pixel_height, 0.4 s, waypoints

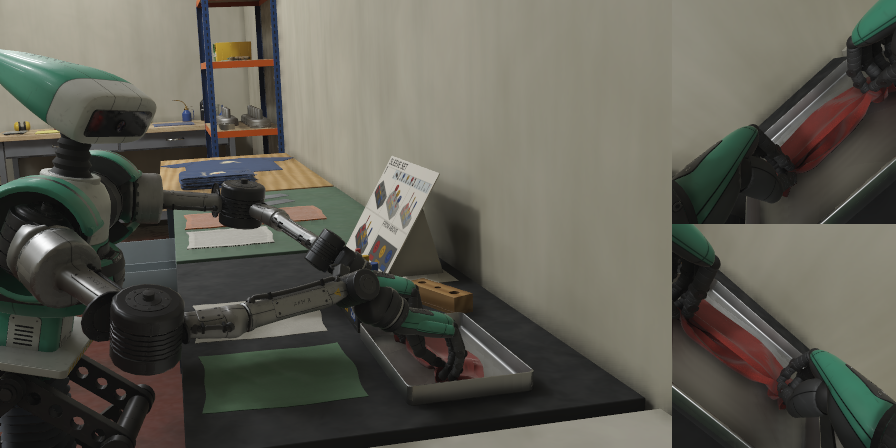R 150 500 1289, 24 97 8, 92 -25 31, 0, tips 20 55 117, 22 67 126, 5 43 121, -13 51 122, -28 54 109. L 114 498 1479, 25 97 1, -97 25 -3, 0, tips 17 -35 124, 21 -49 125, 5 -46 125, -12 -47 122, -28 -49 109. Base. Camera 526, -1 19 98, 100 5 0

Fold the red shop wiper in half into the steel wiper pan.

R440371025500500500531t495466507i499502499m500526504r500516499l500517500 L408333027501501501532t497512500i499477500m499476500r500480501l500482500 B500500500
